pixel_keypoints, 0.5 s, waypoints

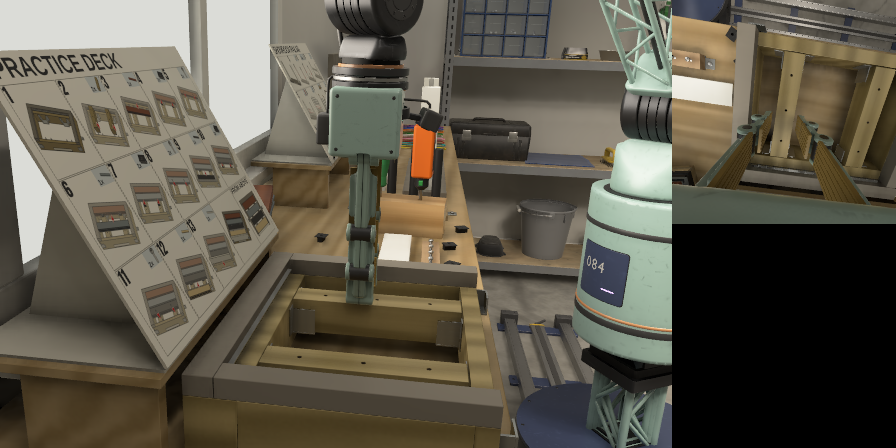R 34 67 821, -3 96 28, -13 27 -95, 49. Base. Camera 388, 3 -96 -28

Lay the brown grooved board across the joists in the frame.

R502367578493484582508511567 B500500500
